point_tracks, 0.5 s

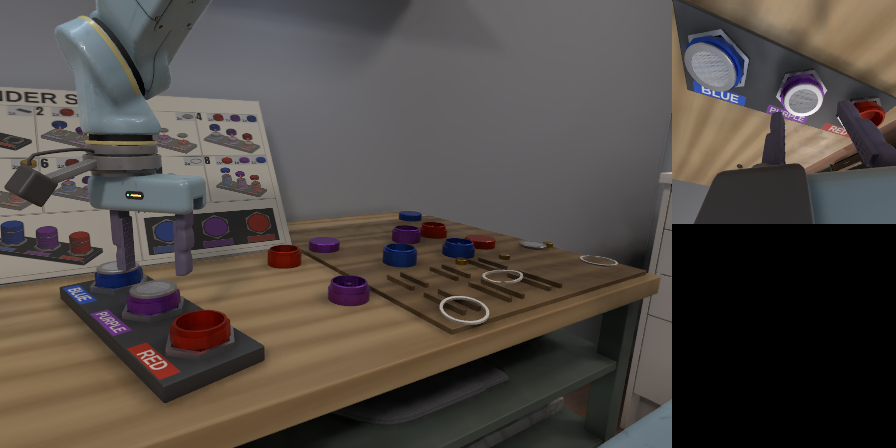R -212 35 451, -3 98 21, 98 6 -17, 53. Base. Camera 206, 2 -98 -21
0: (120.8, 138.5, 0.425)
1: (98.3, 254.1, 0.457)
2: (162.4, 259.5, 0.444)
base: (0.000, 0.000, 0.000)

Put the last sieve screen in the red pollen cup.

0: (230.9, 111.7, 0.477)
1: (204.1, 216.4, 0.513)
2: (263.8, 221.8, 0.493)
